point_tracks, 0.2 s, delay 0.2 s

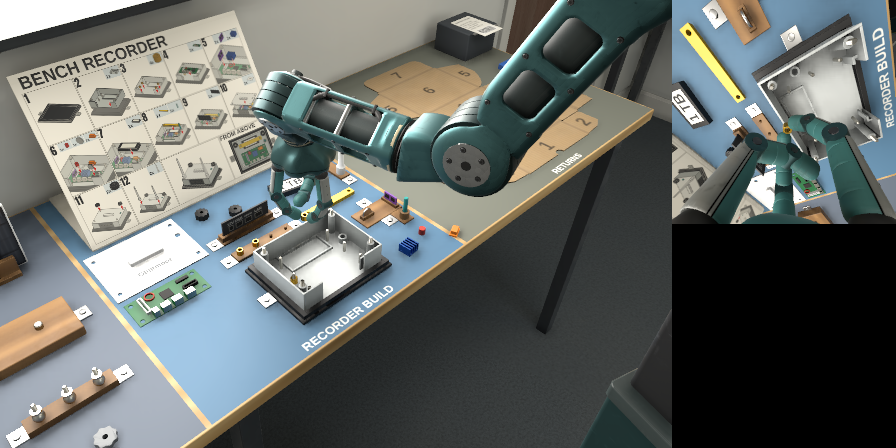R -50 -23 962, -1 77 64, -28 61 -74, 21, tips 0 28 107, 13 7 153, -12 7 152. Base. Camera 1486, 1 -76 -65
0: (302.2, 146.5, 0.885)
1: (308.4, 201.6, 0.977)
2: (300.3, 216.7, 0.946)
3: (0.000, 0.028, 0.107)
4: (0.013, 0.007, 0.153)
5: (-0.012, 0.007, 0.152)
base: (0.000, 0.000, 0.000)

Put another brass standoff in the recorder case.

0: (342.9, 164.1, 0.884)
1: (350.2, 219.6, 0.972)
2: (336.3, 231.9, 0.948)
4: (0.011, 0.007, 0.153)
5: (-0.011, 0.006, 0.152)
